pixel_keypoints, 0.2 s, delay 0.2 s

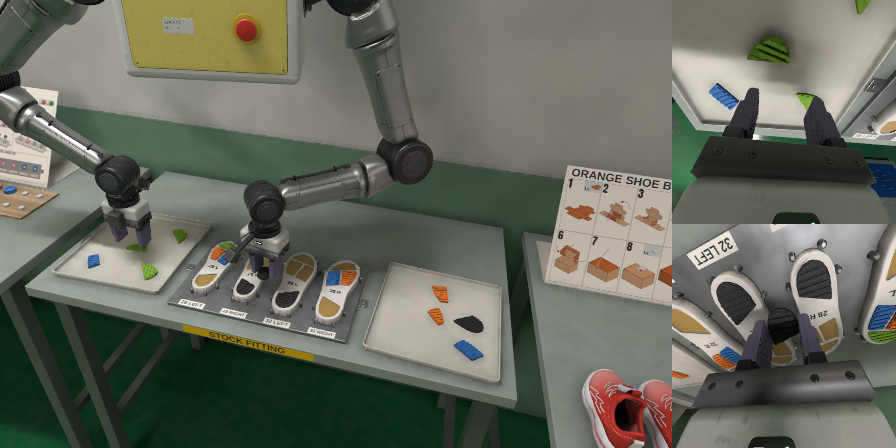R -159 99 1069, -5 83 55, -92 -26 31, 35. L -503 32 1161, -5 83 56, 96 20 -21, 57. Base. Camera 767, 5 -83 -55

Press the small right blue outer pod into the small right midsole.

R374493510387561513371555506 L247464488266537477253517501 B500500500
